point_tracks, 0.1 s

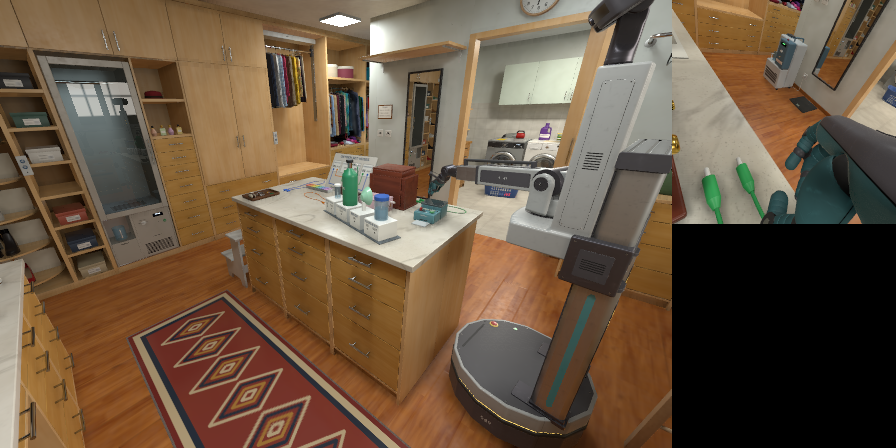R 619 -194 1828, -30 86 42, 16 -38 91, 10, tips 17 27 104, 18 68 105, 6 36 87, -9 31 78, -19 32 71. Base. Camera 1475, -3 -92 -39
0: (436.1, 177.2, 1.779)
1: (428.3, 194.6, 1.815)
2: (427.7, 193.3, 1.842)
3: (0.017, 0.027, 0.104)
4: (0.018, 0.068, 0.105)
5: (0.006, 0.036, 0.087)
6: (-0.009, 0.031, 0.078)
7: (-0.019, 0.032, 0.071)
base: (0.000, 0.000, 0.000)

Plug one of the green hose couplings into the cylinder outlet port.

0: (432.3, 179.5, 1.792)
1: (424.7, 196.7, 1.828)
2: (424.1, 195.4, 1.856)
3: (0.017, 0.027, 0.105)
7: (-0.018, 0.032, 0.071)
